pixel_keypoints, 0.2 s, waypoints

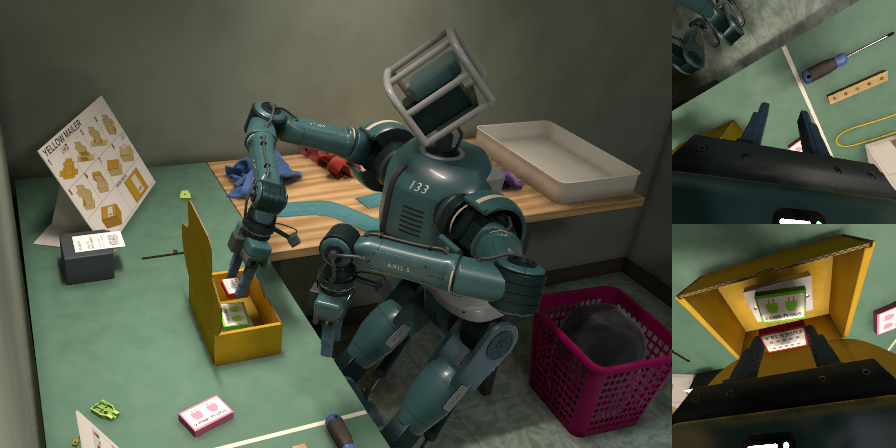R -214 126 1547, -37 87 33, 38 47 -80, 59. L -10 219 1336, -8 88 47, -28 44 -86, 41. Base. Camera 991, 9 -87 -48

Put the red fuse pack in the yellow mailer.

R419518503395576501404603504 L499594500 B500500500
